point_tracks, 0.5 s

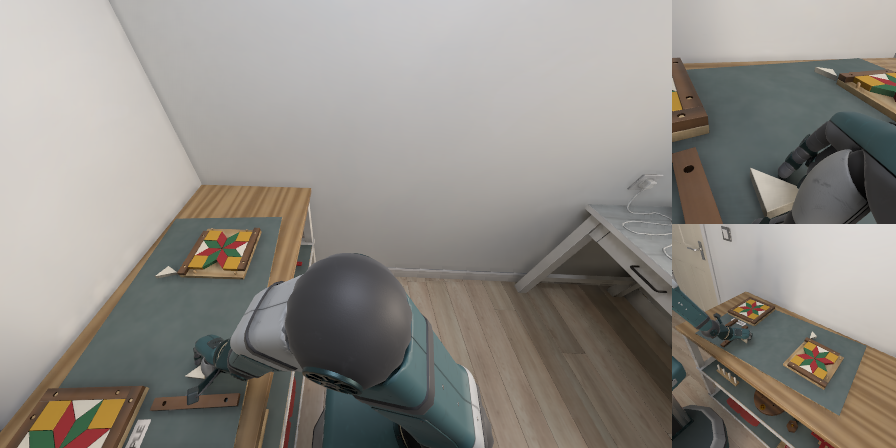R -334 366 557, -41 84 36, -64 -55 54, 29, tips 15 16 125, 15 77 126, 7 44 74. Base. Camera 680, 0 -71 -71
0: (210.6, 338.7, 0.514)
1: (203.9, 379.2, 0.544)
2: (197.8, 361.3, 0.571)
3: (0.015, 0.016, 0.125)
4: (0.015, 0.077, 0.126)
5: (0.007, 0.044, 0.074)
base: (0.000, 0.000, 0.000)

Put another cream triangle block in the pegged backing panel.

0: (210.6, 338.7, 0.514)
1: (202.3, 374.4, 0.551)
2: (199.3, 365.7, 0.564)
3: (0.015, 0.027, 0.125)
4: (0.015, 0.064, 0.125)
5: (0.007, 0.044, 0.073)
